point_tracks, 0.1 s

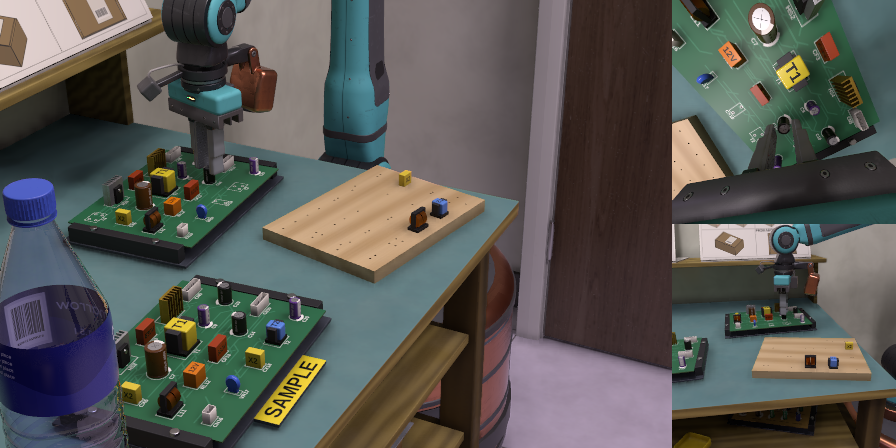R -186 -90 1640, 1 89 46, -72 -31 62, 23. Camera 1582, -2 -89 -46
0: (202.7, 83.9, 1.586)
1: (217.4, 165.4, 1.627)
2: (198.4, 157.4, 1.654)

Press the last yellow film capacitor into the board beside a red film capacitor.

0: (211.1, 72.6, 1.577)
1: (225.8, 154.8, 1.619)
2: (206.4, 147.0, 1.645)
